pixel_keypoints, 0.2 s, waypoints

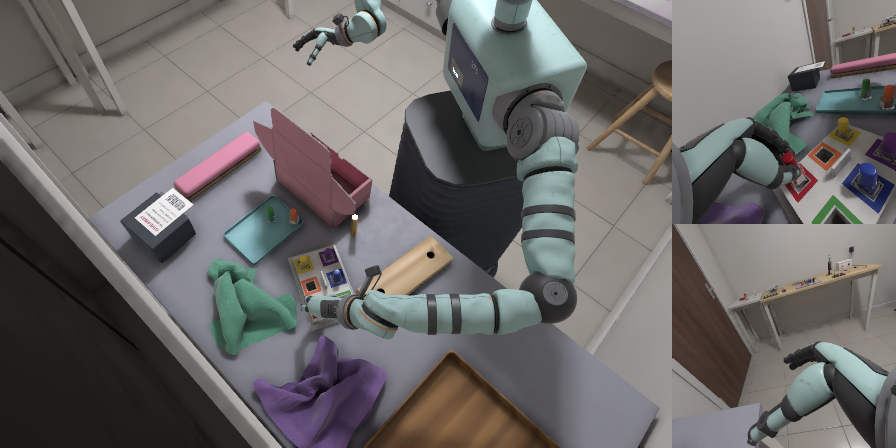R -91 -473 1253, -73 64 22, -41 -68 61, 81, tips 13 -10 103, 18 89 104, 3 90 105. L -36 167 971, -11 9 99, 99 -2 11, 9, tips 13 -29 104, 18 -51 105, 4 -50 105. Base. Camera 988, 3 -51 -86

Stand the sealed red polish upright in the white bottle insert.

R498198500473258500460234500 L487623506487615505479615506t501490497i499505498m500505498 B500500500
